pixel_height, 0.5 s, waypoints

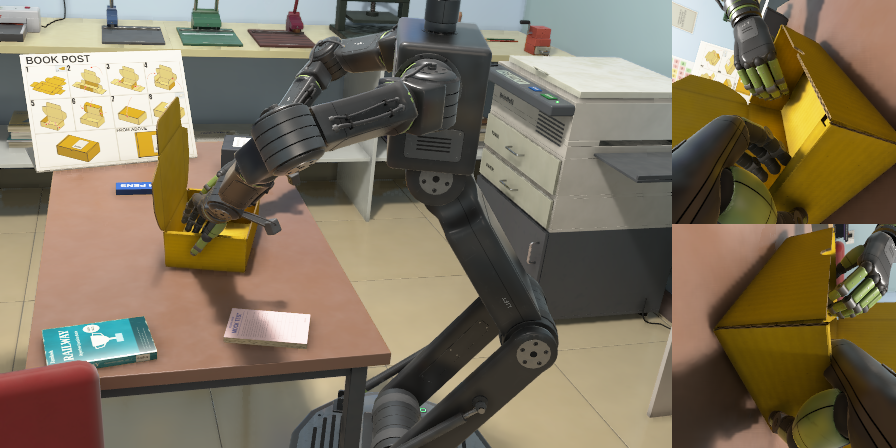R -226 738 1687, -66 75 -5, -2 -9 -100, 4, tips 14 39 122, 19 57 124, 4 58 124, -12 59 122, -28 61 109. L -223 709 1468, -46 87 17, -1 19 -98, 42, tips 14 -19 124, 21 -76 125, 4 -75 125, -12 -73 122, -27 -75 109. Base. Camera 762, 3 40 91, 100 -8 0

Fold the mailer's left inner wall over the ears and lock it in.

R212216012500499505496t505529484i500486494m500493497r500496498l501499500 L196248035484500501478t503483498i500508499m500506500r500504500l500504500 B500500500
